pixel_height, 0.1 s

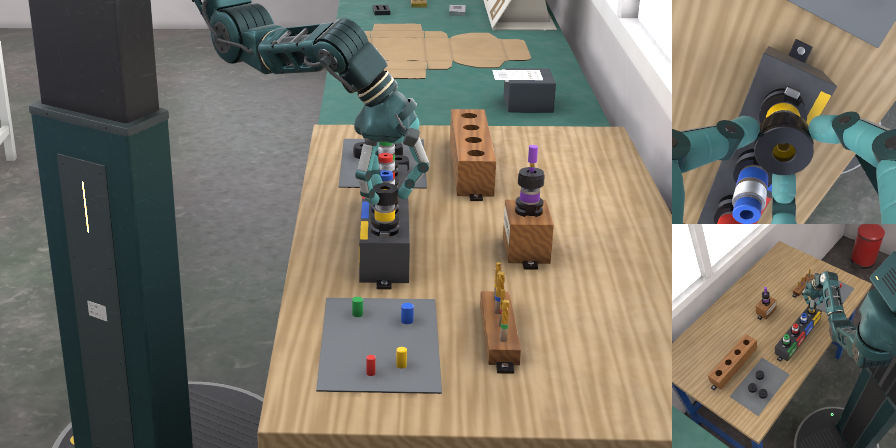R 72 705 1634, -1 100 0, -99 -1 14, 41, tips 0 -29 151, 26 15 152, -24 14 152. Base. Camera 849, 0 42 91, 100 1 0

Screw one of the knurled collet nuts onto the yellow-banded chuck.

R384188144501446499498t500501500i499499500m500499500 B500500500
